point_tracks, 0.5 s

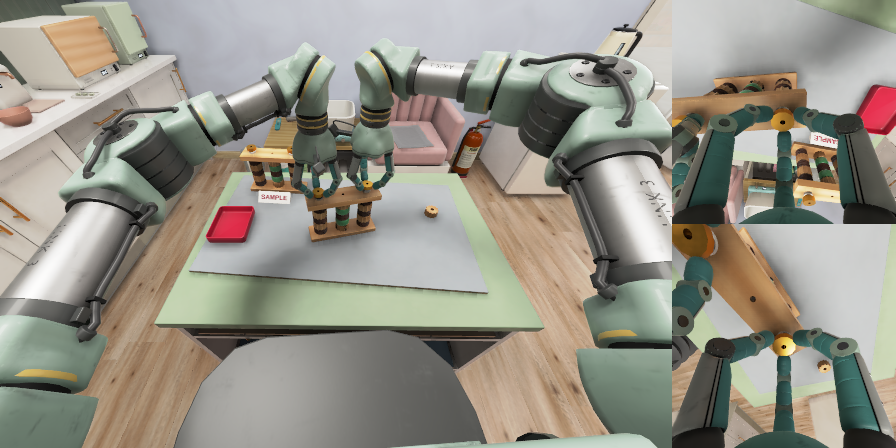R 77 -103 597, 0 68 73, 78 -46 43, 27, tips 0 -22 146, 19 9 146, -19 11 146. L -44 -82 579, 0 69 72, -78 46 -43, 27, tips 0 21 145, 20 -11 147, -18 -10 146. Base. Camera 534, 0 -69 -73
0: (371.8, 134.6, 0.510)
1: (359.2, 184.6, 0.587)
2: (373.0, 177.3, 0.608)
3: (0.000, -0.022, 0.146)
4: (0.019, 0.009, 0.146)
5: (-0.019, 0.011, 0.146)
10: (313.0, 141.5, 0.492)
11: (308.2, 192.5, 0.569)
12: (324.3, 184.7, 0.589)
13: (0.000, 0.021, 0.145)
14: (0.020, -0.011, 0.147)
15: (-0.018, -0.010, 0.146)
base: (0.000, 0.000, 0.000)

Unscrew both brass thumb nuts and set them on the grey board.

0: (371.4, 135.4, 0.511)
1: (355.9, 178.8, 0.606)
2: (376.7, 184.3, 0.591)
3: (0.000, -0.025, 0.146)
4: (0.022, 0.012, 0.146)
5: (-0.021, 0.013, 0.146)
10: (313.0, 142.2, 0.492)
11: (306.7, 186.2, 0.587)
12: (326.8, 191.9, 0.572)
13: (0.000, 0.024, 0.146)
14: (0.022, -0.013, 0.147)
15: (-0.022, -0.012, 0.147)
